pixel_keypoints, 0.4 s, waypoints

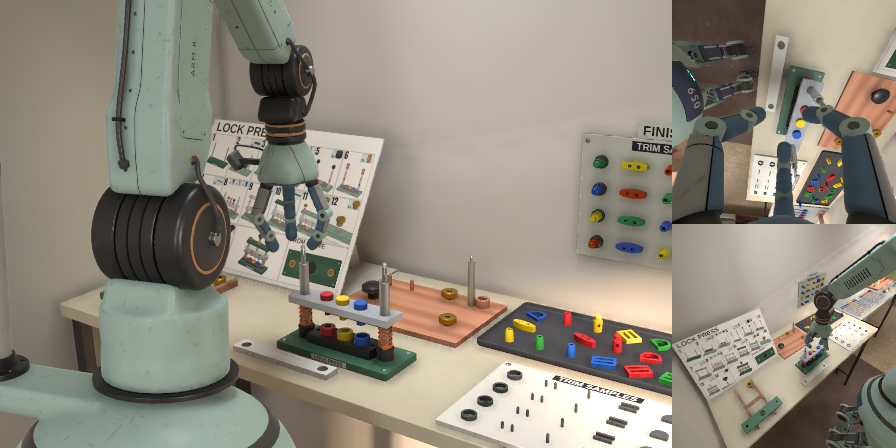R -66 21 1316, 4 95 30, 82 -20 54, 49, tips 0 -32 147, 28 16 147, -29 17 147. Base. Camera 610, -3 -95 -30

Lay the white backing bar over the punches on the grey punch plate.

R444547528433667522461644532t500500500i500500500m500500500
